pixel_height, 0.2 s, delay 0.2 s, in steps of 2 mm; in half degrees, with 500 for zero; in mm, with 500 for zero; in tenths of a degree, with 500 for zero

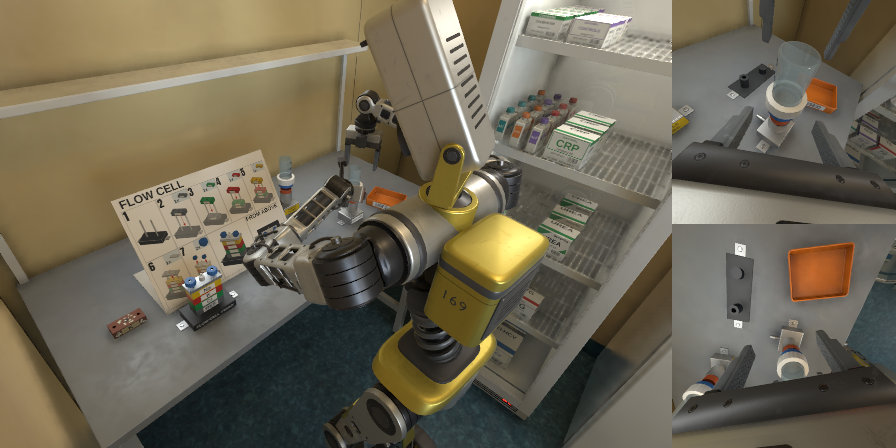R 121 577 1117, 0 100 0, 95 0 -32, 86. L 87 626 1006, 25 54 80, 95 0 -30, 83. Base. Camera 1606, 4 60 80, 100 -6 0

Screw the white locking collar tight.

R355173509499500500500 L347199479533505489504 B500500500
